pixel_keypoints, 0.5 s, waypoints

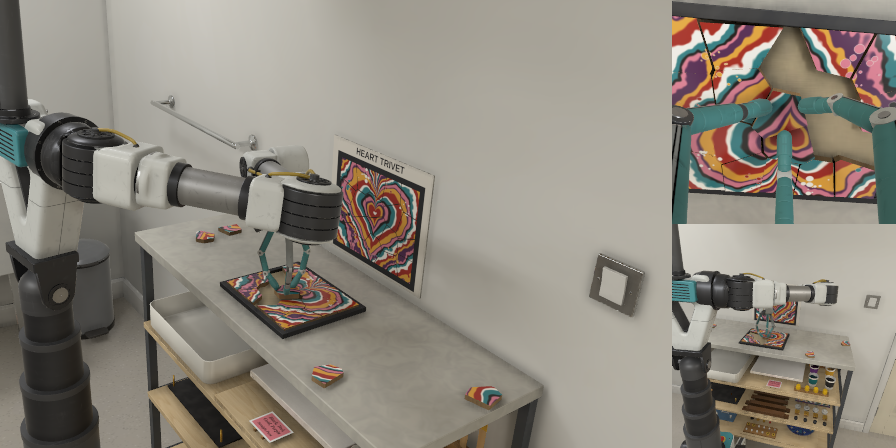R -115 141 1598, -5 92 38, -19 -39 90, 30, tips 0 -20 199, 19 11 200, -18 11 200. Base. Camera 792, 6 -92 -38

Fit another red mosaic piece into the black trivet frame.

R451525502451603507449591498t500511497i486492496m514492496 B500500500
